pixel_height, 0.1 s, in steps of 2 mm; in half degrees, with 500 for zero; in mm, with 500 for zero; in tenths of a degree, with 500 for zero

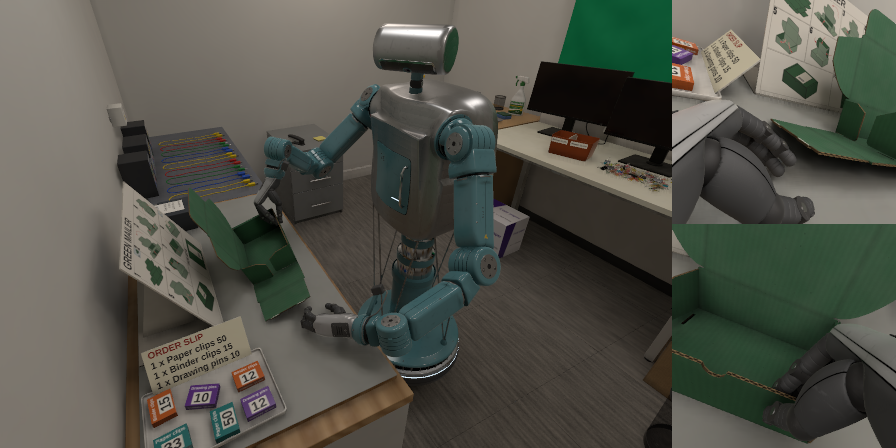R -194 588 950, 41 87 -26, -90 36 -23, 0, tips 15 39 124, 21 50 125, 5 53 125. L -51 657 637, -33 40 86, 93 0 36, 33, tips 15 -23 124, 21 -71 126, 4 -71 125. Base. Camera 1493, -1 54 84, 100 1 0

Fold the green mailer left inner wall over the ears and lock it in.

R275219455501500497500t504527487i498482491m500492496 L316303418500500500501t500500500i500500500m500501500 B500500500
